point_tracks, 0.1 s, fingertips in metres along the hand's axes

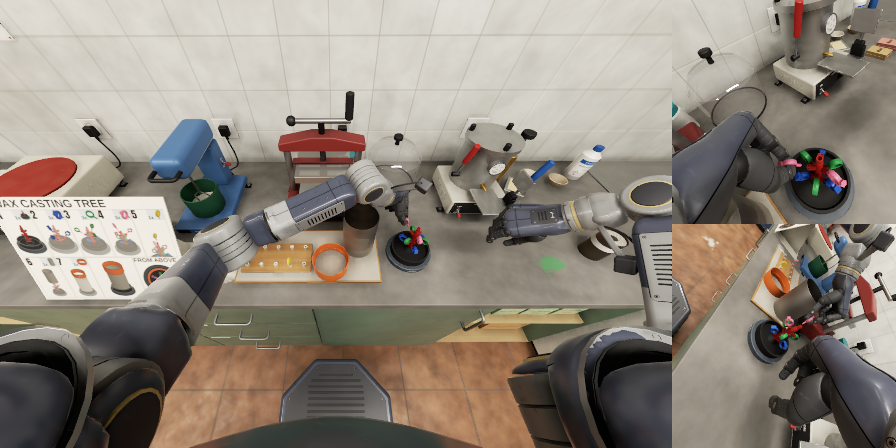R 407 42 556, 5 40 91, -98 -16 12, 13, tips 15 27 125, 15 67 125, 6 43 74, -10 40 66, -22 39 59. L 192 -14 630, 37 72 59, -39 70 -60, 0, tips 15 -38 124, 17 -50 125, 6 -44 67, -10 -41 60, -22 -41 54. Base. Head 0 53. Camera 641, 0 -61 -80
0: (536.4, 220.0, 0.446)
1: (505.9, 241.2, 0.554)
2: (491.9, 238.9, 0.558)
3 thumb: (0.015, 0.027, 0.125)
4 index: (0.015, 0.067, 0.125)
5 middle: (0.006, 0.043, 0.074)
6 ring: (-0.010, 0.040, 0.066)
7 little: (-0.022, 0.039, 0.059)
10: (394.4, 182.8, 0.559)
11: (402.6, 220.3, 0.624)
12: (404.0, 215.5, 0.636)
13 thumb: (0.015, -0.038, 0.124)
14 index: (0.017, -0.050, 0.125)
15 middle: (0.006, -0.044, 0.067)
16 ring: (-0.010, -0.041, 0.060)
17 little: (-0.022, -0.041, 0.054)
base: (0.000, 0.000, 0.000)
head: (0.000, 0.918)

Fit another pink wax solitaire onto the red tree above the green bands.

0: (536.2, 219.9, 0.446)
1: (505.8, 241.1, 0.554)
2: (491.7, 238.9, 0.558)
3 thumb: (0.015, 0.026, 0.124)
4 index: (0.015, 0.066, 0.126)
7 little: (-0.021, 0.039, 0.059)
10: (394.7, 184.9, 0.563)
11: (402.7, 222.0, 0.628)
12: (404.2, 217.0, 0.641)
13 thumb: (0.016, -0.045, 0.123)
14 index: (0.018, -0.045, 0.123)
17 little: (-0.021, -0.041, 0.054)
head: (-0.001, 0.917)
